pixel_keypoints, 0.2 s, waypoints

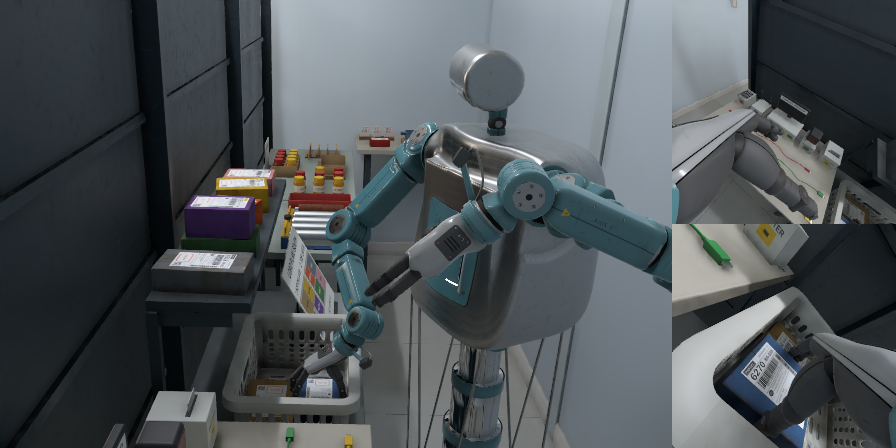R -39 410 1558, -1 90 43, -100 -1 0, 96, tips 15 -10 123, 21 107 123, 5 105 125. L 91 68 956, -43 35 83, 63 -55 55, 96, tips 15 12 123, 21 -106 124, 4 -106 125. Base. Camera 1751, 2 -94 -35

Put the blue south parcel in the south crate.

R482701505504761504460761504t500515503i499489503m500496501 L606527500
